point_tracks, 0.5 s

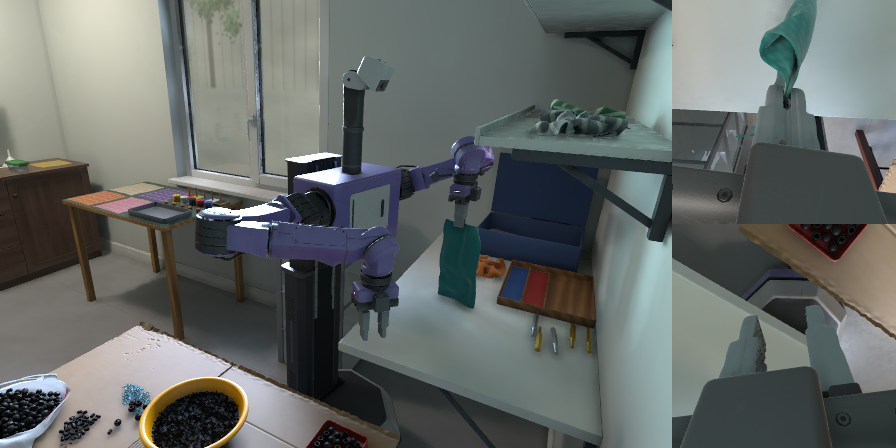R 85 247 935, -2 94 33, -96 7 -26, 33. L 370 -4 1219, 0 93 36, -62 28 -73, 3. Base. Camera 651, 2 -94 -33
0: (374.5, 283.8, 0.895)
1: (382.8, 329.1, 0.942)
2: (361.0, 332.4, 0.928)
10: (463.4, 182.6, 1.176)
11: (457.2, 222.6, 1.211)
12: (460.4, 220.5, 1.228)
base: (0.000, 0.000, 0.000)

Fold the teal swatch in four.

0: (374.4, 283.7, 0.895)
1: (382.8, 329.0, 0.941)
2: (361.0, 332.3, 0.928)
10: (463.7, 172.8, 1.184)
11: (458.2, 213.0, 1.218)
12: (460.3, 210.5, 1.238)
